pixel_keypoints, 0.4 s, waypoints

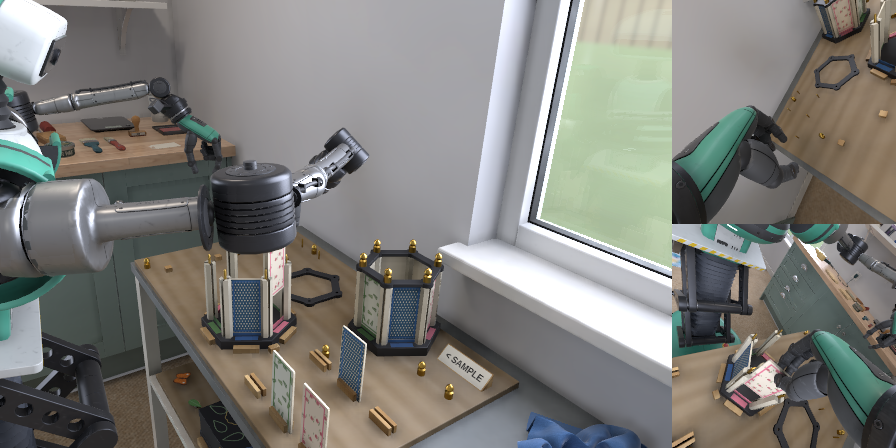R -112 33 998, -14 92 38, -95 -22 20, 0, tips 16 42 123, 21 56 124, 5 54 124, -10 40 66, -22 39 59. L -334 -141 1353, -5 92 38, -100 -5 -2, 20, tips 15 -22 124, 15 -72 125, 6 -43 74, -9 -40 66, -22 -39 59. Base. Camera 637, 4 -92 -38

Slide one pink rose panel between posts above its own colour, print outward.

R447481524445568523435565523t501511496i500494498m500496498r500500500l500500500 L367347500362416500375417500t500499500i500500500m500500500r500500500l500500500 B500500500
